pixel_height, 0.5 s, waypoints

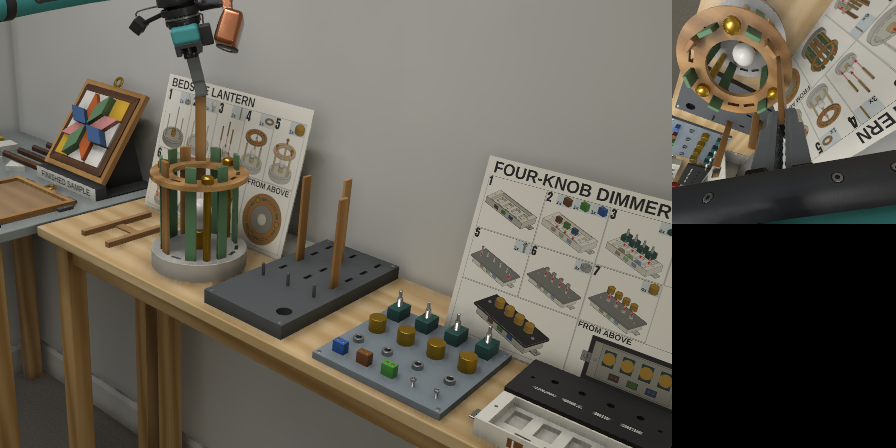R -232 295 1406, 25 97 4, -15 0 99, 5. Camera 619, 3 36 93, 100 -7 0

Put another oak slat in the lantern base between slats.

R200120263500500500495
